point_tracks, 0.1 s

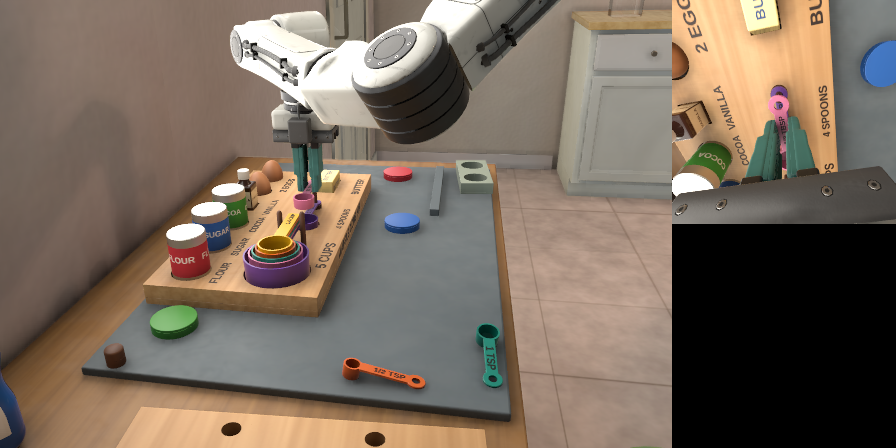R -43 -68 969, 4 91 41, 98 4 -20, 12. Base. Camera 436, -4 -91 -41
0: (303.7, 108.1, 0.919)
1: (299.1, 181.0, 0.972)
2: (318.2, 181.6, 0.965)
base: (0.000, 0.000, 0.000)

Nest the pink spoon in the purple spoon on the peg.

0: (304.5, 114.8, 0.923)
1: (300.2, 186.9, 0.976)
2: (317.6, 187.6, 0.970)
